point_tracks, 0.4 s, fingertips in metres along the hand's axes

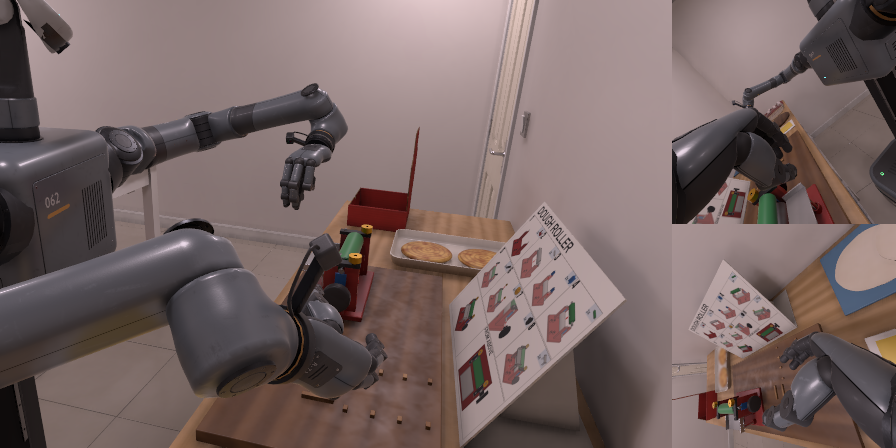R 6 112 544, 1 -19 98, 65 75 14, 72, tips 17 2 123, 28 91 125, 6 91 125, -13 40 67. L -88 -47 974, -16 99 -4, 24 7 97, 18, tips 17 -30 124, 25 -64 125, 6 -64 124, -13 -40 66. Camera 509, 7 -94 -33
0: (339.5, 372.4, 0.426)
1: (313.7, 291.1, 0.537)
2: (365.4, 348.5, 0.550)
3 thumb: (0.017, 0.002, 0.123)
4 index: (0.028, 0.091, 0.125)
5 middle: (0.006, 0.091, 0.125)
6 ring: (-0.013, 0.040, 0.067)
10: (302.1, 143.3, 0.978)
11: (295.6, 201.2, 0.992)
12: (289.7, 199.0, 0.955)
13 thumb: (0.017, -0.030, 0.124)
14 index: (0.025, -0.064, 0.125)
15 middle: (0.006, -0.064, 0.124)
16 ring: (-0.013, -0.040, 0.066)

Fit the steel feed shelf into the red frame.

0: (339.8, 372.1, 0.427)
1: (314.0, 290.9, 0.538)
2: (365.7, 348.4, 0.551)
5 middle: (0.006, 0.092, 0.125)
6 ring: (-0.013, 0.041, 0.066)
10: (301.3, 142.9, 0.975)
11: (294.0, 200.8, 0.988)
12: (288.1, 198.5, 0.952)
16 ring: (-0.013, -0.040, 0.067)
